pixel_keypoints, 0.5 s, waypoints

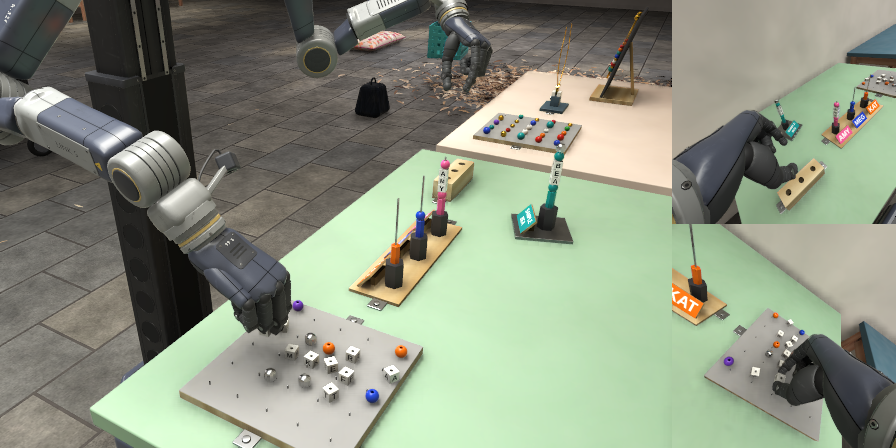R -88 124 723, 6 82 57, 89 21 -40, 3, tips 15 33 125, 16 59 126, 6 44 71, -10 40 64, -21 39 58. L 241 -277 1131, -21 97 11, -63 -22 74, 18, tips 15 -23 124, 15 -71 126, 6 -43 74, -10 -40 66, -21 -39 59. Base. Camera 487, 0 -88 -47

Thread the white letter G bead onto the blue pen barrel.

R458403504461525502474531505t500503500i501497500m500500500r500500500l500500501 L634199500613290498626291502t500500500i500501499m500500500r500500500l500500500 B500500500
